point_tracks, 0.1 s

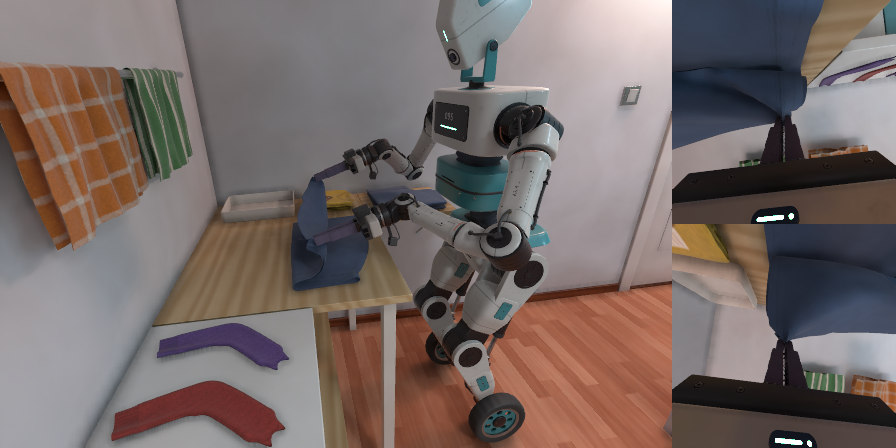R -67 -170 1271, -92 40 -1, 17 39 -91, 4. L -49 42 965, -94 35 -2, 16 38 -91, 4. Base. Camera 1322, -6 -92 -40
0: (346.8, 163.4, 1.272)
1: (316.2, 175.6, 1.282)
2: (317.0, 177.3, 1.261)
10: (357.9, 223.2, 0.967)
11: (317.9, 240.2, 0.954)
12: (316.9, 236.5, 0.976)
base: (0.000, 0.000, 0.000)

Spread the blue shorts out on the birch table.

0: (345.7, 162.1, 1.269)
1: (315.1, 174.5, 1.278)
2: (315.8, 175.9, 1.260)
10: (357.2, 222.6, 0.966)
11: (317.0, 239.3, 0.954)
12: (316.2, 236.2, 0.973)
